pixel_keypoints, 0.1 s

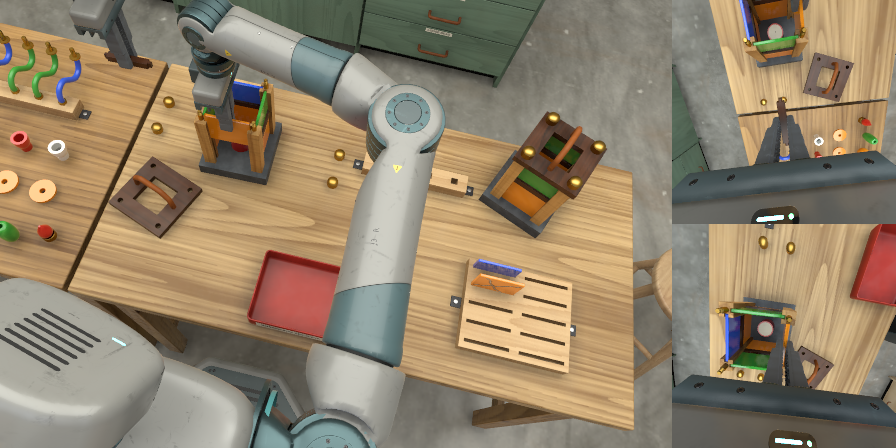R -211 -198 1017, -8 40 91, -19 89 -41, 5. L -394 -315 987, -7 40 91, -19 89 -41, 13. Base. Camera 1053, 8 -40 -91

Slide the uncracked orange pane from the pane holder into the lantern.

R388316552395364545393376548 L271177500290257502294245497 B500500500
